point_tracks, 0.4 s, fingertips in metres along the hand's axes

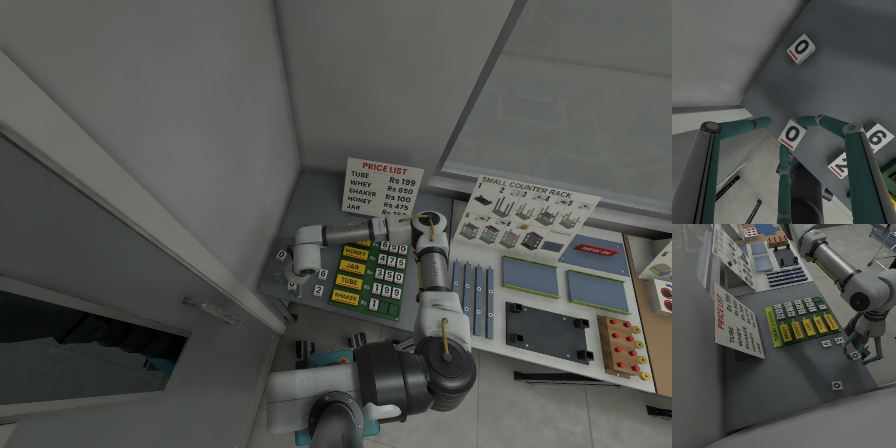R -179 224 1115, -32 41 85, 94 22 25, 46, tips 0 -28 199, 25 15 200, -26 15 200. Base. Camera 1155, 0 -46 -89
0: (294.3, 274.0, 1.013)
1: (279.1, 280.7, 1.107)
2: (296.2, 283.6, 1.124)
3 thumb: (0.000, -0.028, 0.199)
4 index: (0.025, 0.015, 0.200)
5 middle: (-0.026, 0.015, 0.200)
base: (0.000, 0.000, 0.000)

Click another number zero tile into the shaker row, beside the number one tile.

0: (328.3, 281.5, 0.994)
1: (310.5, 286.7, 1.090)
2: (326.6, 290.3, 1.105)
4 index: (0.023, 0.014, 0.200)
5 middle: (-0.023, 0.016, 0.199)
